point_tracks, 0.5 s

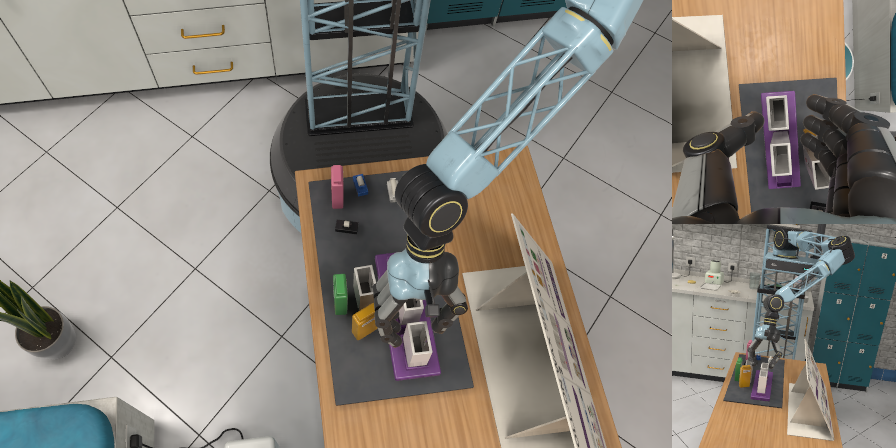R 141 174 1092, 1 75 66, -100 1 0, 53, tips 0 -40 176, 30 37 178, 0 37 178, -30 37 177. Camera 1229, -1 -45 -89
0: (421.0, 274.4, 1.013)
1: (436.5, 322.0, 1.092)
2: (394.6, 322.3, 1.093)
3: (0.000, -0.040, 0.176)
4: (0.030, 0.037, 0.178)
5: (0.000, 0.037, 0.178)
6: (-0.030, 0.037, 0.177)

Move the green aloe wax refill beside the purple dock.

0: (411.3, 264.1, 1.018)
1: (417.5, 315.7, 1.096)
2: (377.7, 301.0, 1.109)
4: (0.030, 0.038, 0.178)
6: (-0.030, 0.038, 0.177)
